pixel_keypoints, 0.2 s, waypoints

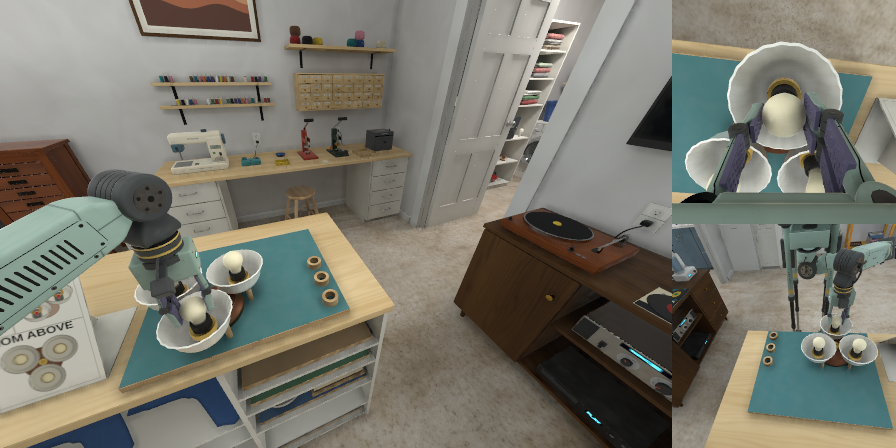R -288 166 450, 0 84 54, -89 25 -39, 44. Base. Camera 529, 0 -84 -54

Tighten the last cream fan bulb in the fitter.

R333555498372615491340628506 B500499500
